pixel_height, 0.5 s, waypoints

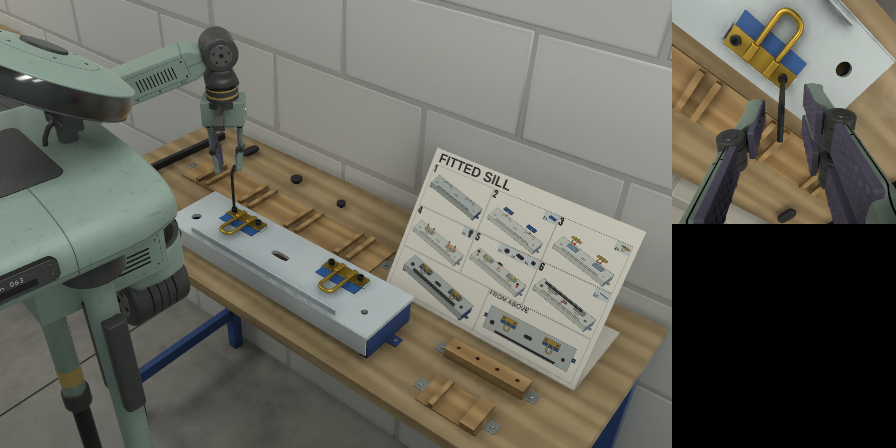R -219 778 1300, 0 100 0, -100 0 1, 29. Base. Camera 976, 0 59 81, 100 -1 0

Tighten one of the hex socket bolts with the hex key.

R231182143496504502500 B500500500
